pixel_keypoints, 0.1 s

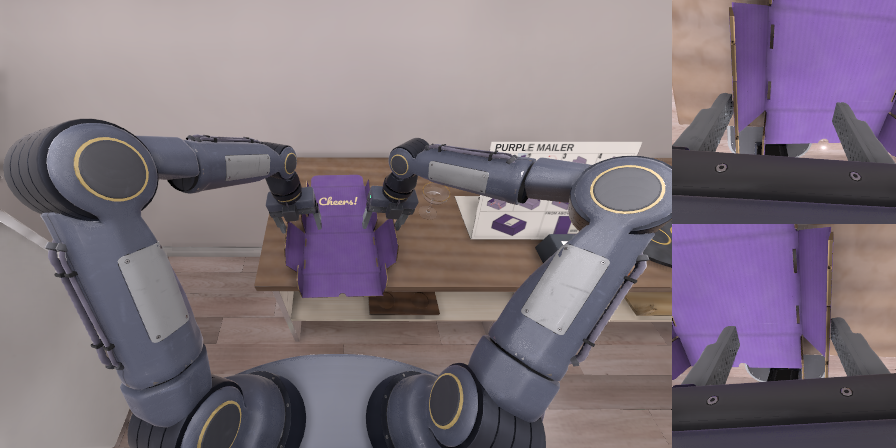R 123 1 721, -13 61 78, 99 6 12, 80. L -94 6 718, 13 61 78, 99 -11 -9, 88. Base. Head 0 52. Camera 1511, 0 -61 -79

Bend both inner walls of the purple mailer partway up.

R553452497523497497556500497 L457454497488498497452504498 B500500500 E500500
